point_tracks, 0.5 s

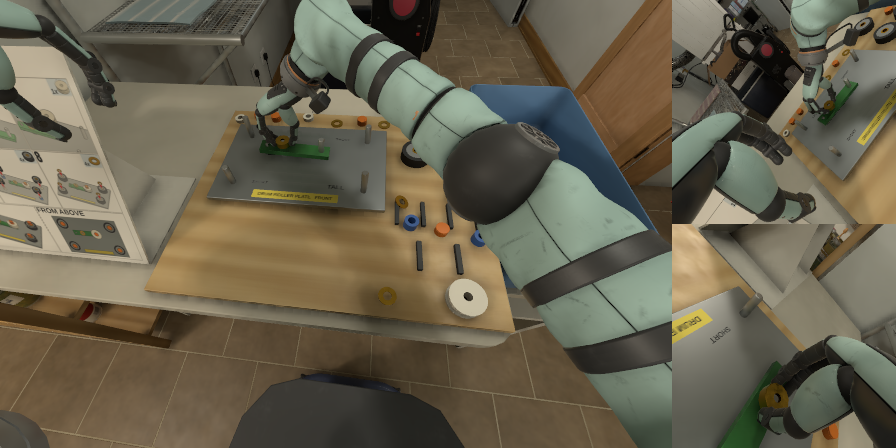R -105 -163 496, 3 52 85, -99 -9 9, 21, tips 13 21 104, 18 55 105, 4 55 105. L -254 -112 254, 3 52 85, -29 82 -49, 42, tips 12 -12 104, 17 -66 105, 3 -67 105. Base. Head 7 42. Camera 393, -4 -52 -85
0: (264.4, 76.7, 0.393)
1: (291.2, 139.7, 0.494)
2: (270.7, 138.4, 0.497)
3: (0.013, 0.021, 0.104)
4: (0.018, 0.055, 0.105)
5: (0.004, 0.055, 0.105)
10: (-98.7, -70.1, 0.152)
11: (54.2, 130.7, 0.239)
12: (103.1, 92.9, 0.269)
13: (0.012, -0.012, 0.104)
14: (0.017, -0.066, 0.105)
15: (0.003, -0.067, 0.105)
base: (0.000, 0.000, 0.000)
head: (0.127, 0.730)

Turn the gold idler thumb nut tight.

0: (264.4, 76.6, 0.393)
1: (285.1, 142.1, 0.490)
2: (277.5, 135.8, 0.500)
3: (0.014, 0.036, 0.100)
4: (0.017, 0.043, 0.102)
5: (0.004, 0.050, 0.103)
10: (-97.8, -70.0, 0.152)
11: (54.4, 130.6, 0.239)
12: (103.5, 92.7, 0.270)
